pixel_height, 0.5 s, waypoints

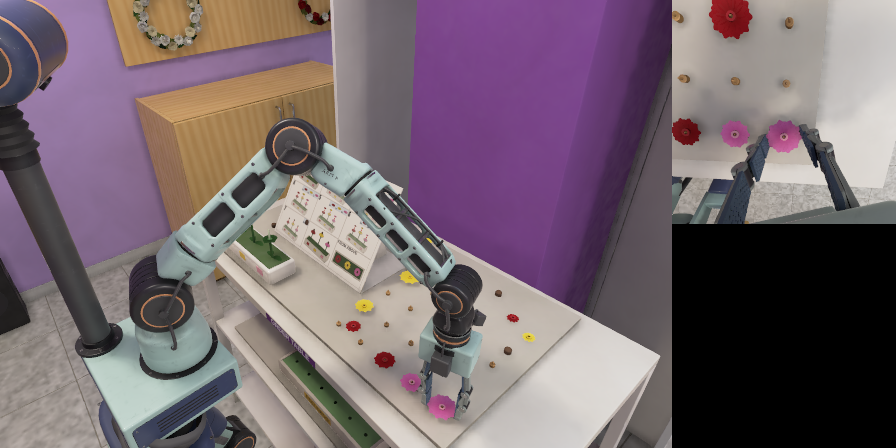R 176 774 570, 0 100 0, 84 0 -54, 54. Base. Camera 819, -2 53 85, 100 4 0

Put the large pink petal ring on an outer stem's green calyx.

R393337112500500500496
